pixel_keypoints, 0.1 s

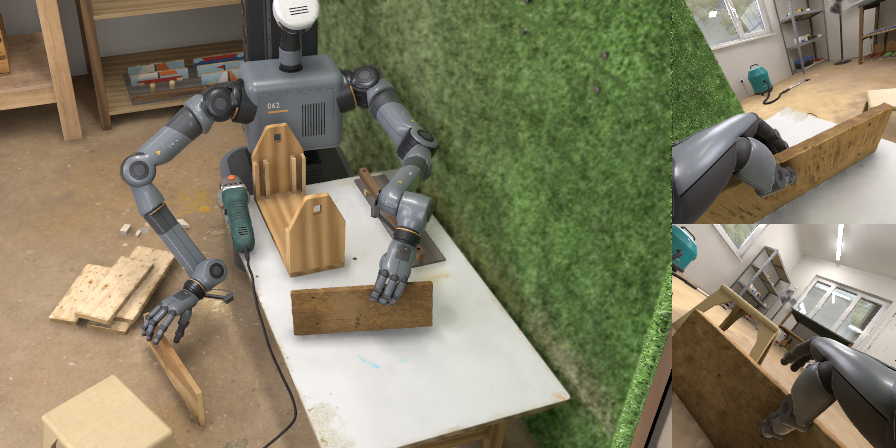R -454 304 2246, -38 92 6, -45 -13 -88, 83, tips 17 -1 124, 28 97 125, 6 99 125, -17 96 121. L 96 165 1972, -38 82 44, 4 -46 89, 10, tips 17 -32 124, 25 -58 124, 6 -57 124, -13 -56 121. Base. Camera 1711, 1 -81 -59

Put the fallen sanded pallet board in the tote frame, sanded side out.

R344606493340665495317668498t500502500i500498500m500495500r500496500 L560541500540599498540606502t504464483i499517493m500515492r499503499 B500500500
